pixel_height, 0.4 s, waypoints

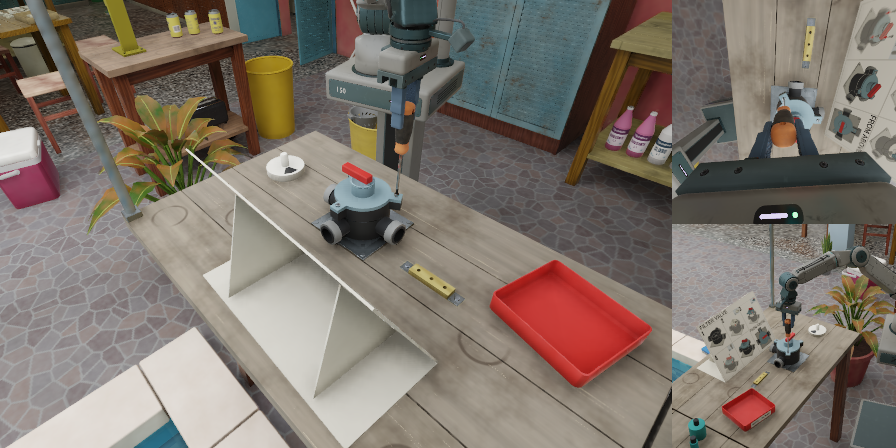R 109 317 662, -1 100 0, -62 0 -78, 30. Camera 581, -2 65 76, 100 3 0

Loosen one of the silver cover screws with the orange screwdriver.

R402115265500385499490
